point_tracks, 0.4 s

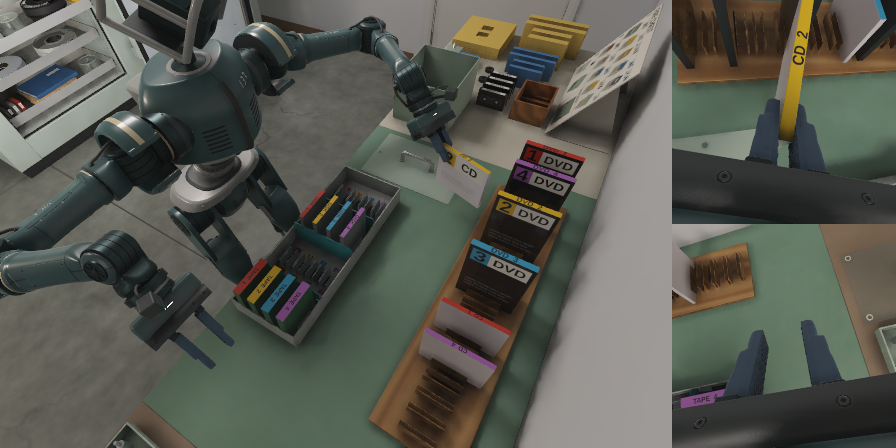R -187 198 620, 63 72 28, -57 68 -46, 31. L 281 -173 990, 50 84 20, -78 54 -33, 10. Base. Camera 892, -7 -60 -79
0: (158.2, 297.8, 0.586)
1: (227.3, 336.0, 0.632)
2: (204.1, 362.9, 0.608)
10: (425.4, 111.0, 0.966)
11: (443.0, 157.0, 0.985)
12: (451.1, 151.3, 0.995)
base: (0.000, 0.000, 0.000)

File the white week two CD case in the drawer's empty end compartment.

0: (158.2, 297.9, 0.586)
1: (227.3, 336.0, 0.632)
2: (204.0, 363.0, 0.608)
10: (412.2, 104.9, 0.982)
11: (422.4, 152.6, 0.998)
12: (429.3, 150.2, 1.002)
